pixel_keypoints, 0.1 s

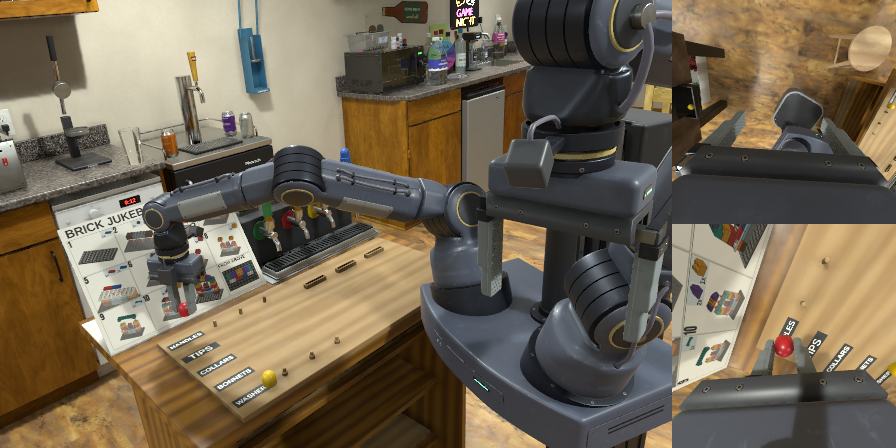R -333 182 1180, 8 92 37, 95 4 -30, 27. L 187 64 453, 9 92 38, -72 -21 66, 110. Base. Camera 674, -8 -92 -38

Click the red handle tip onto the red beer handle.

R357512522362585519373586523 L730408500 B500500500
